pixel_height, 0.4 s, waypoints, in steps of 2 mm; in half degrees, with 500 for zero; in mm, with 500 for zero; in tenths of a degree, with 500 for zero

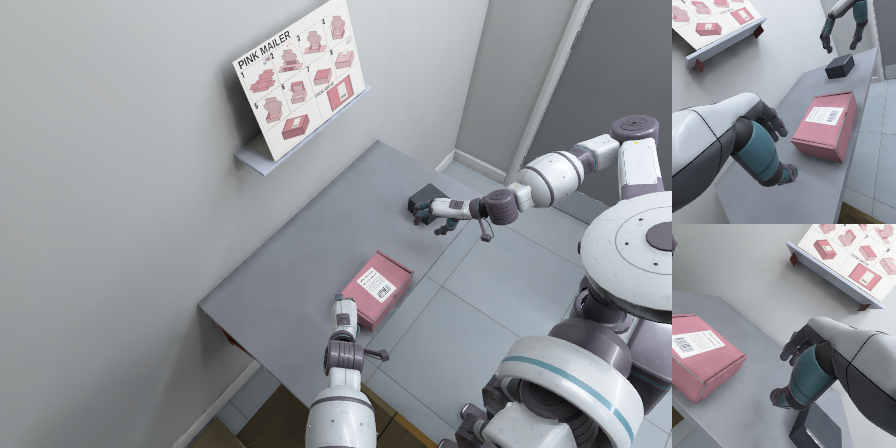R 247 1160 826, -35 92 15, -85 -38 37, 56, tips 21 20 153, 30 96 155, 6 96 155. L -28 1166 495, -2 97 26, 10 26 -96, 55, tips 21 -20 153, 30 -96 154, 6 -96 155. Base. Camera 2212, -4 81 59, 100 5 0

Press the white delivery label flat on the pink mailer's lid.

R427224525499500500499t500500500i500500500m500500500 L346321522499500500501t500500500m500499500 B500500500
